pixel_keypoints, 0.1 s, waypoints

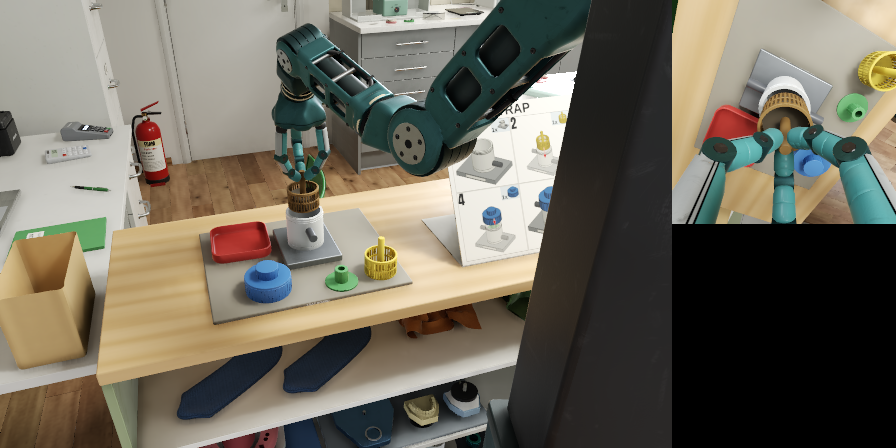R -64 -98 980, 1 86 50, 23 49 -84, 7, tips 0 -10 153, 11 6 152, -11 6 153. Camera 1442, -2 -87 -50

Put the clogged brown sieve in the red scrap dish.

R432310490437403488438409493t500512494i487492492m515491491
